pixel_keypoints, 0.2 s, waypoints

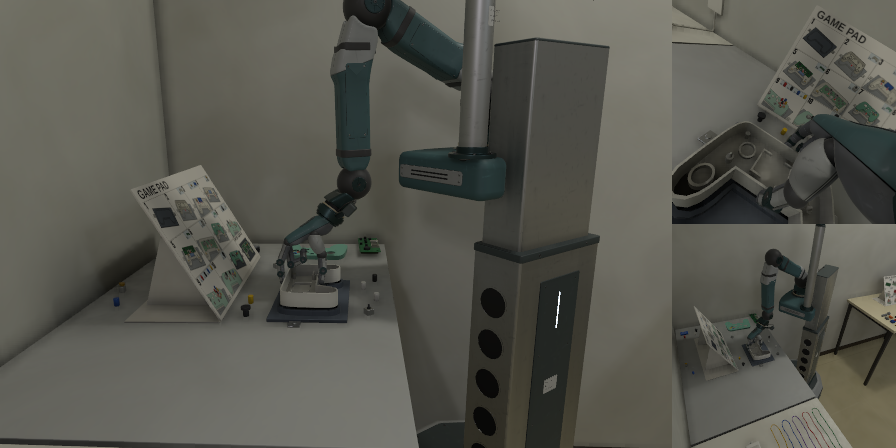R -74 116 1016, 0 100 0, -100 0 4, 45, tips 16 6 124, 15 87 125, 6 45 63. Base. Camera 1178, -1 -97 -23

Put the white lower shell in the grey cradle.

R465503506477586506454585505t502525497i502475498m500500500 B500500500
